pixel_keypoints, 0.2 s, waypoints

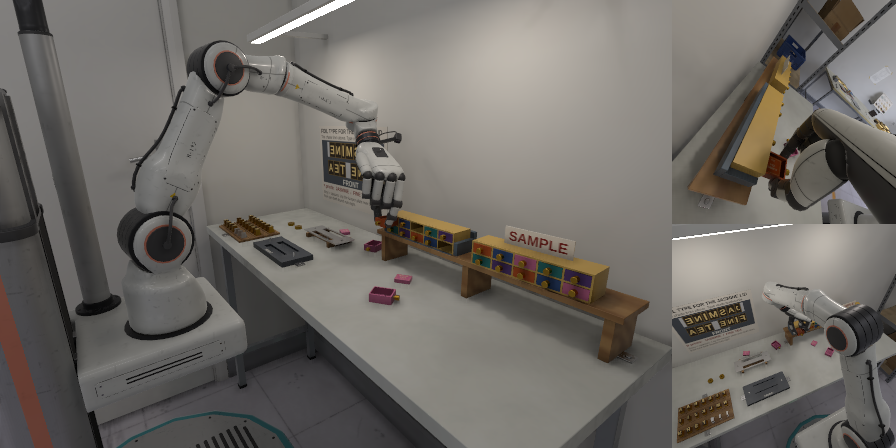R 124 -17 989, -6 97 23, 37 24 -90, 20, tips 22 38 176, 22 95 178, 9 64 90, -14 60 80, -31 59 72. Base. Camera 405, -4 -96 -28

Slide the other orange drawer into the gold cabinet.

R553419506546486499552489513t501516496i502484496m500500500r500500500l501500501 B500500500
